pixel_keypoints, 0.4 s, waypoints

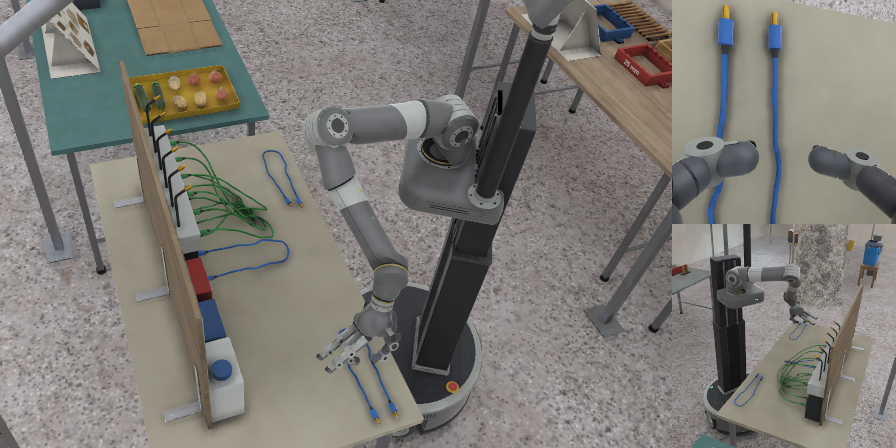R 78 373 1812, -23 90 37, -87 -2 -49, 36, tips 0 -31 158, 30 125 157, 0 29 160, -30 121 160. Base. Camera 2454, 9 -68 -73

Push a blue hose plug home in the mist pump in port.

R535663474538715477525724478t500503500i500500499m500495500r500503497 B500500500
